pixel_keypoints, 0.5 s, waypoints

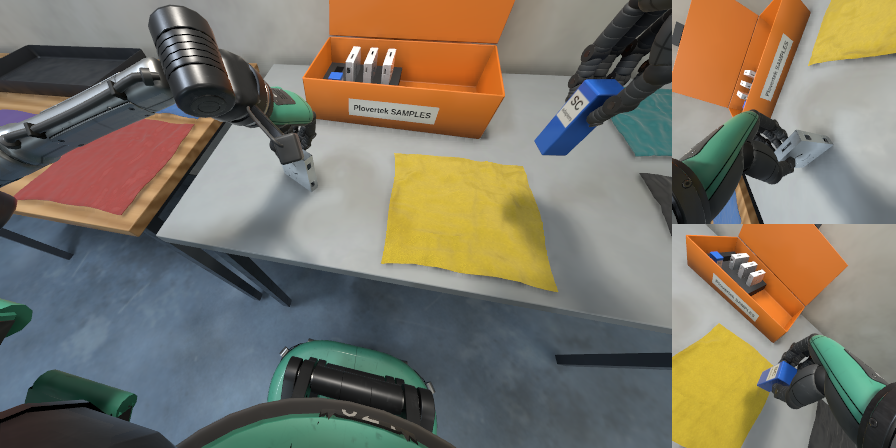R 282 -133 245, 6 52 85, 12 -85 51, 25, tips 15 28 124, 20 68 125, 4 69 125, -13 64 121, -28 66 109. L -81 -135 416, -19 32 93, -67 65 -36, 20, tips 15 -31 124, 21 -65 125, 4 -66 125, -12 -64 122, -27 -66 110. Base. Head 12 44. Camera 360, -6 -51 -86

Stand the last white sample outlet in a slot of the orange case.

R893095499761330516748305484t501514497i500492498m500495499r500500500l500500500 L456309499452395507460386491t501484496i499511497m500504499r500506498l500505500 B500500500
